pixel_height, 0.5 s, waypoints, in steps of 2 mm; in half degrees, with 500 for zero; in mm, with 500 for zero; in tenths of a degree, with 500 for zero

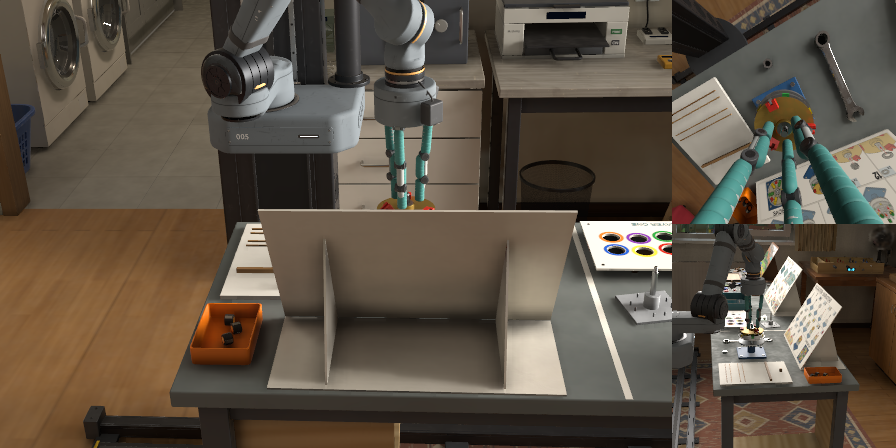R 94 657 1424, 0 100 0, 98 0 19, 33. Base. Camera 1593, -2 45 90, 100 4 0

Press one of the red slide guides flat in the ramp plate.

R407192469499423501500 B500500500
